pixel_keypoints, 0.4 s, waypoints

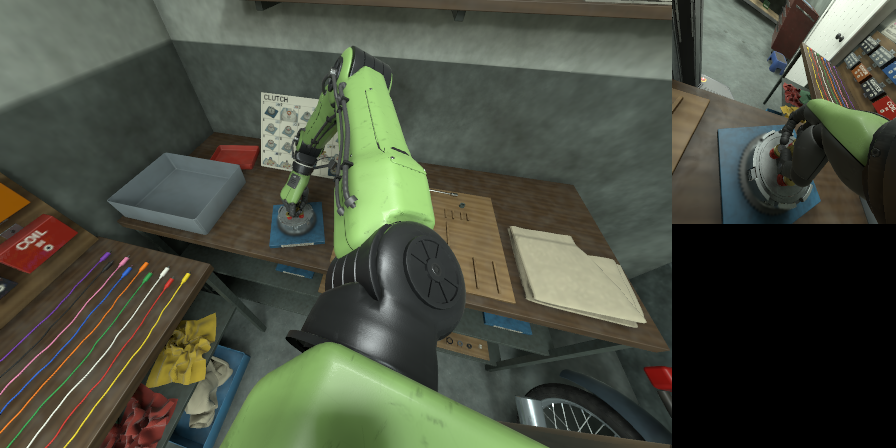R -122 -43 752, 0 58 81, -58 67 -47, 0, tips 14 36 106, 22 56 109, 7 44 70, -10 41 62. Base. Head -66 52. Camera 663, 0 -61 -79

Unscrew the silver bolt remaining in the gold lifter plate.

R458441502t497505498i502495497m500500500r500500500 B500500500
